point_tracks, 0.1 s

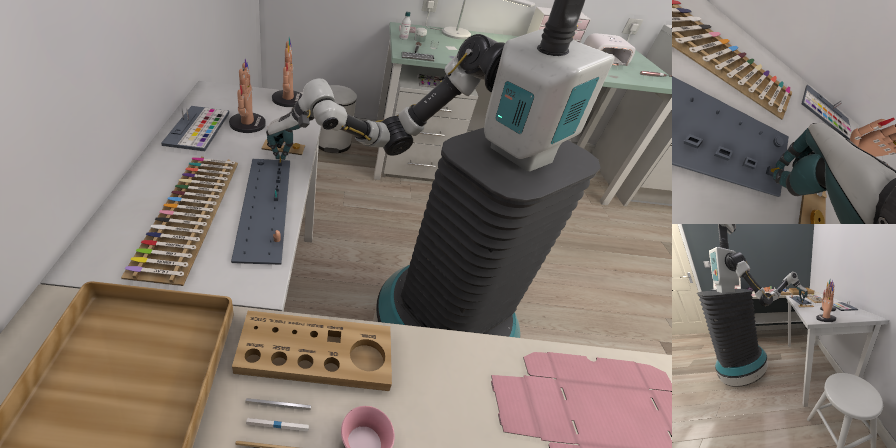R -167 -206 1255, -8 75 66, -99 -16 6, 0, tips 15 38 125, 17 53 126, 6 44 74, -10 41 66, -21 39 60. Base. Camera 1516, 8 -74 -66
0: (278.7, 117.3, 1.175)
1: (282.3, 154.4, 1.254)
2: (275.8, 153.4, 1.255)
3: (0.015, 0.038, 0.125)
4: (0.017, 0.053, 0.126)
5: (0.006, 0.044, 0.074)
6: (-0.010, 0.041, 0.066)
7: (-0.021, 0.039, 0.060)
base: (0.000, 0.000, 0.000)

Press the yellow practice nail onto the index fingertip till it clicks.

0: (278.7, 117.1, 1.175)
1: (282.3, 154.3, 1.254)
2: (275.8, 153.3, 1.255)
3: (0.016, 0.049, 0.121)
4: (0.019, 0.041, 0.122)
5: (0.006, 0.044, 0.071)
6: (-0.010, 0.041, 0.063)
7: (-0.021, 0.039, 0.057)
